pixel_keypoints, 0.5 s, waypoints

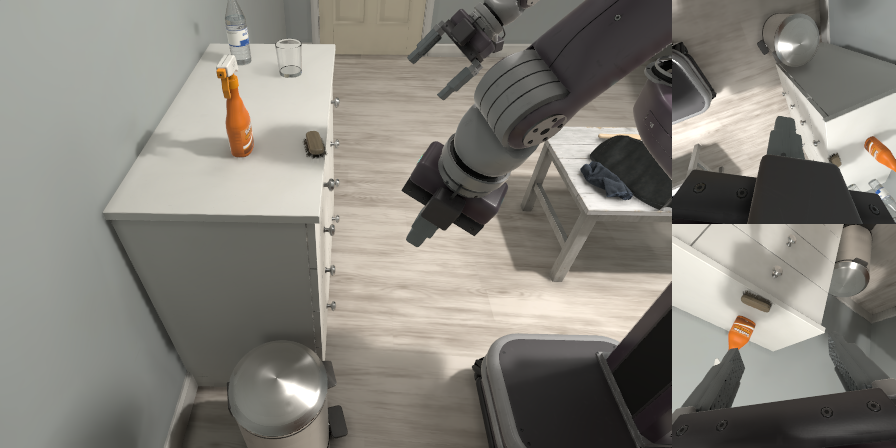R 191 -305 878, -69 59 43, 53 81 -26, 94. L 107 11 550, -24 52 82, -84 -54 10, 0. Camera 1389, -1 -72 -69

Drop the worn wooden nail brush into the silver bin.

R595204475533247476574301540 L609414626556482601565502591
